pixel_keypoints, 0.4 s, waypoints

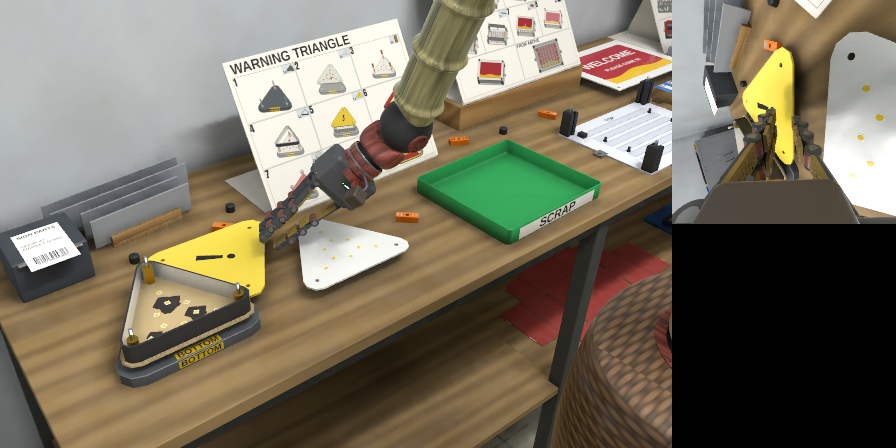R -98 16 1139, -74 60 31, 67 57 48, 22. Base. Camera 709, -1 -83 -55

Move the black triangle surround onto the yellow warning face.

R491417467428472476447491479 B500500500
